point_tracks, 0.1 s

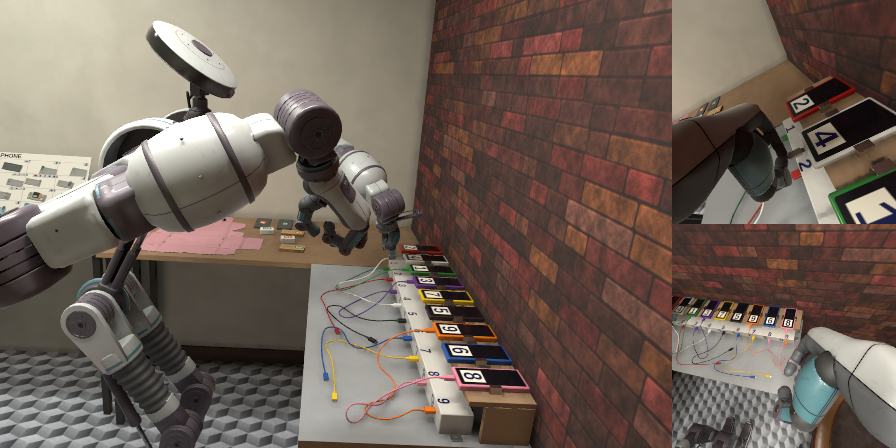R -26 31 921, -41 61 68, 87 47 10, 9, tips 24 37 133, 26 79 135, 8 54 93. L 192 120 1784, 6 96 27, 4 27 -96, 0, tips 24 -48 133, 28 -66 137, 9 -56 79. Base. Camera 707, 6 -96 -28
0: (349.4, 197.1, 0.839)
1: (313.5, 236.2, 0.920)
2: (327.8, 243.9, 0.923)
3: (0.024, 0.037, 0.133)
4: (0.026, 0.079, 0.135)
5: (0.008, 0.054, 0.093)
10: (389.3, 224.3, 1.751)
11: (390.7, 258.5, 1.774)
12: (389.9, 256.6, 1.793)
13: (0.024, -0.048, 0.133)
14: (0.028, -0.066, 0.137)
15: (0.009, -0.056, 0.079)
base: (0.000, 0.000, 0.000)

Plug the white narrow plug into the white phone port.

0: (349.2, 197.0, 0.840)
1: (313.4, 236.1, 0.920)
2: (327.7, 243.8, 0.923)
4: (0.026, 0.080, 0.135)
5: (0.008, 0.054, 0.092)
10: (391.2, 224.3, 1.752)
11: (392.4, 258.5, 1.775)
12: (391.5, 256.6, 1.794)
13: (0.028, -0.071, 0.119)
14: (0.032, -0.043, 0.120)
